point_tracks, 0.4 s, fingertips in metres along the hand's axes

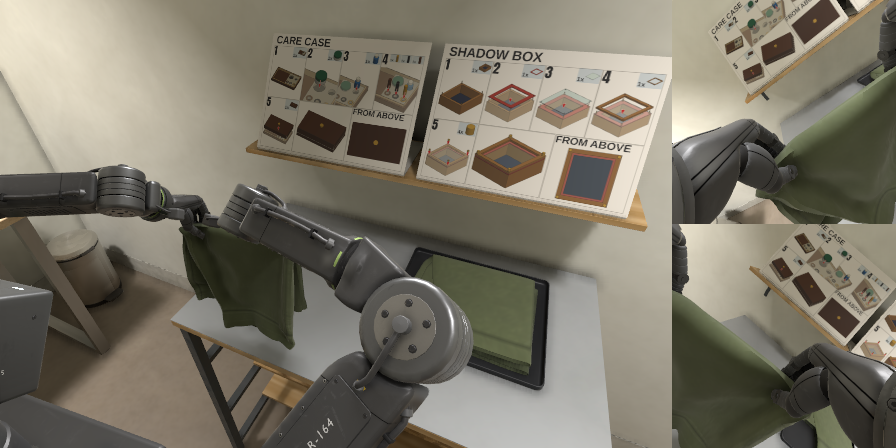R -106 45 735, -1 72 70, 34 -65 68, 4, tips 15 34 103, 18 52 105, 3 51 105, -10 48 103, -23 48 92. L -277 17 782, 15 74 65, -27 67 -70, 4, tips 15 -34 103, 17 -51 105, 3 -50 105, -11 -47 103, -24 -47 92. Base. Camera 782, -3 -80 -60
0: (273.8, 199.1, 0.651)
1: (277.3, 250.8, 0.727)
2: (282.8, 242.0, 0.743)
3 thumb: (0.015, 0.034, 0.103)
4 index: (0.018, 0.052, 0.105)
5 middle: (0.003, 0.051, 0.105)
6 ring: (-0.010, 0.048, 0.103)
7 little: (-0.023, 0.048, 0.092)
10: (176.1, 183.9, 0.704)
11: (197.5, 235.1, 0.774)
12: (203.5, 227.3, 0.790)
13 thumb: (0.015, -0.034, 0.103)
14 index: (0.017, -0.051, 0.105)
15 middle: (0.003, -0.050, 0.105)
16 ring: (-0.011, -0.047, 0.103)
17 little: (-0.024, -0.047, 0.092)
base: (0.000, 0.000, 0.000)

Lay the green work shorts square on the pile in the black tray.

0: (274.3, 199.0, 0.651)
1: (278.2, 249.8, 0.728)
2: (282.7, 242.6, 0.742)
3 thumb: (0.014, 0.049, 0.096)
4 index: (0.018, 0.042, 0.102)
5 middle: (0.004, 0.047, 0.103)
6 ring: (-0.010, 0.046, 0.102)
10: (176.3, 183.7, 0.704)
11: (198.3, 234.3, 0.775)
12: (203.3, 227.7, 0.789)
13 thumb: (0.015, -0.050, 0.096)
14 index: (0.017, -0.040, 0.101)
15 middle: (0.003, -0.045, 0.103)
16 ring: (-0.011, -0.045, 0.102)
base: (0.014, -0.045, -0.014)
